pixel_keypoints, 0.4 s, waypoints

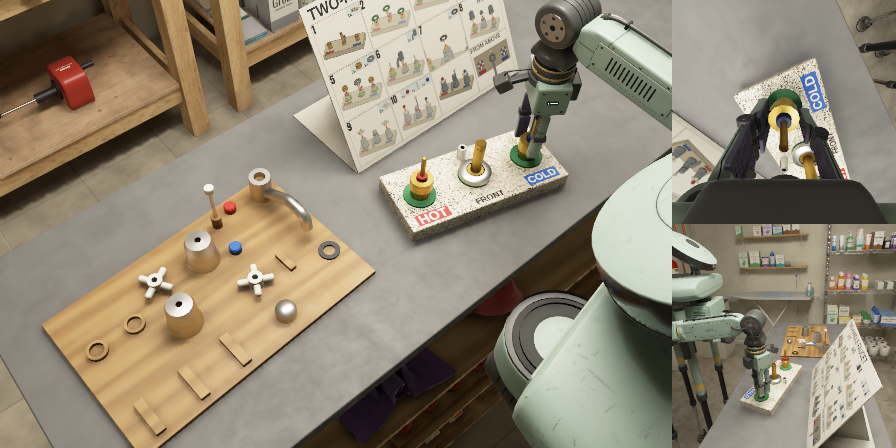R 332 -145 1181, 2 60 80, -1 80 -60, 37. Base. Camera 943, -1 -60 -80

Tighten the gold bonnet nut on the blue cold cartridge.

R710290499691348503697394496 B500500500
